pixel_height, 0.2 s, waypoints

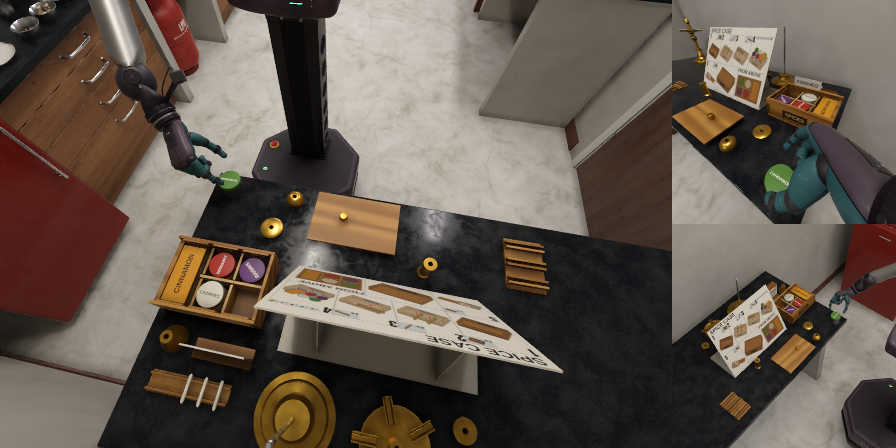R -280 597 452, 59 81 3, 8 -1 -100, 45, tips 15 6 124, 15 88 126, 6 44 74, -10 40 66, -22 39 60. Base. Camera 699, 0 90 45, 100 0 0

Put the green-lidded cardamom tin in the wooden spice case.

R222170086500500500501t500500500i500500500m500500500r500500500l500500500 B500500500
